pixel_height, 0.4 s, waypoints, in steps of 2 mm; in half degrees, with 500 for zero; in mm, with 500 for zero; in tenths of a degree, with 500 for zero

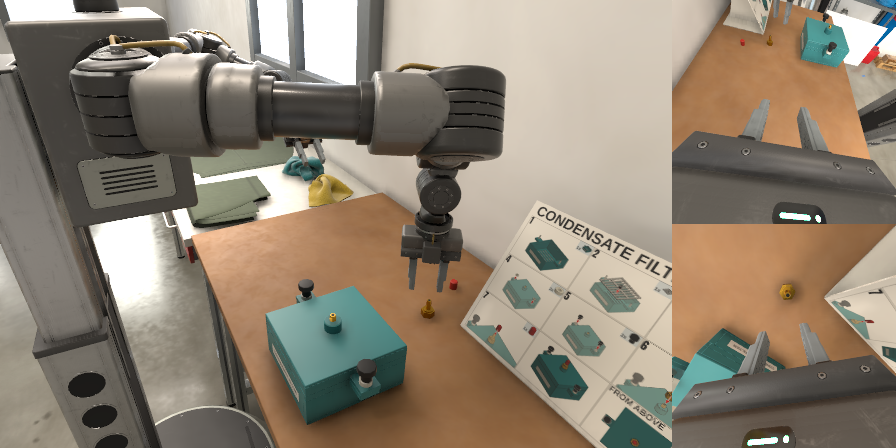R 180 524 700, 0 100 -1, 99 0 -16, 44. L -63 419 1127, 33 53 -78, -92 -1 -40, 40. Base. Camera 1454, 0 48 88, 100 0 0

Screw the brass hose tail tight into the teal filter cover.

R428281460501464500500 L313159518 B500500500
